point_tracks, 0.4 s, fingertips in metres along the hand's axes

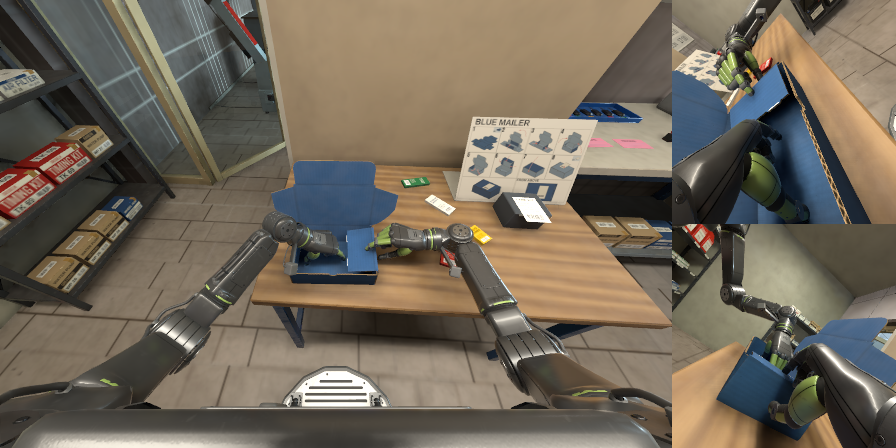R 119 84 658, -70 43 57, -71 -48 -51, 27, tips 15 19 124, 15 80 126, 6 44 74, -10 40 66, -21 39 60. L -31 114 702, -1 55 84, -99 11 -8, 71, tips 15 13 122, 15 -103 124, 6 -44 74, -10 -40 66, -21 -39 60. Base. Head 0 50. Camera 624, 0 -64 -77
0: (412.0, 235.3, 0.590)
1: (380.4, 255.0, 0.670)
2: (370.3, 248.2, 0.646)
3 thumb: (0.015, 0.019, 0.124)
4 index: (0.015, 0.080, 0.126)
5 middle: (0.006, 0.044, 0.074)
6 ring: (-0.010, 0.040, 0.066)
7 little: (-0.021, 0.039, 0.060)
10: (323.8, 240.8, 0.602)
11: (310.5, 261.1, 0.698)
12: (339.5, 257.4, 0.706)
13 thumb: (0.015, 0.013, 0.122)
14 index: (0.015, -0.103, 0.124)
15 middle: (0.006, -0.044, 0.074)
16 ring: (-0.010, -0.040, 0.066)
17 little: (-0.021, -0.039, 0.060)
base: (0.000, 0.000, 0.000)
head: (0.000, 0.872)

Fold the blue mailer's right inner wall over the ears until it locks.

0: (401.4, 232.5, 0.585)
1: (380.3, 255.4, 0.675)
2: (369.3, 251.6, 0.663)
3 thumb: (0.015, 0.024, 0.123)
4 index: (0.016, 0.073, 0.125)
5 middle: (0.006, 0.044, 0.071)
6 ring: (-0.010, 0.040, 0.063)
7 little: (-0.021, 0.039, 0.057)
10: (323.3, 243.6, 0.610)
11: (312.1, 263.3, 0.706)
12: (336.2, 260.3, 0.713)
13 thumb: (0.018, 0.008, 0.123)
14 index: (0.017, -0.091, 0.127)
16 ring: (-0.010, -0.041, 0.066)
17 little: (-0.021, -0.039, 0.059)
base: (0.000, 0.000, -0.001)
